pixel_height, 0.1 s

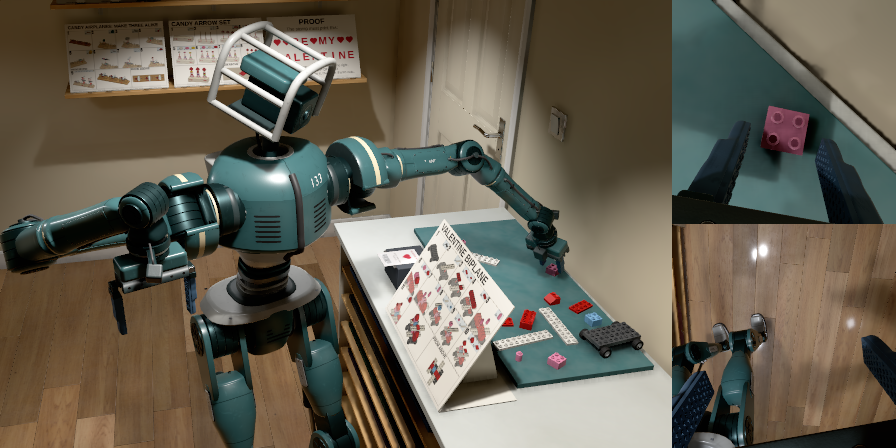R -295 720 1039, 0 100 0, -85 0 -52, 110. L 646 1087 1851, 36 87 34, 69 -1 -72, 50. Base. Camera 1136, 1 46 89, 100 -1 0

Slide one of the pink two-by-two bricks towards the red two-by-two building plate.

R156315417 L552266039500500500500
